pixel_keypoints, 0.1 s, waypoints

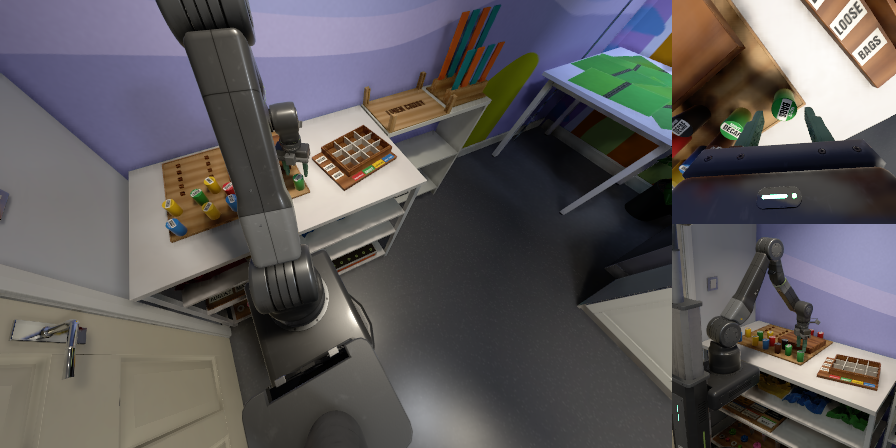R -147 -195 843, 0 51 86, 99 10 -6, 58. Base. Camera 720, 0 -51 -86

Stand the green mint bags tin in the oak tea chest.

R455383501450420501470423501 B500500500
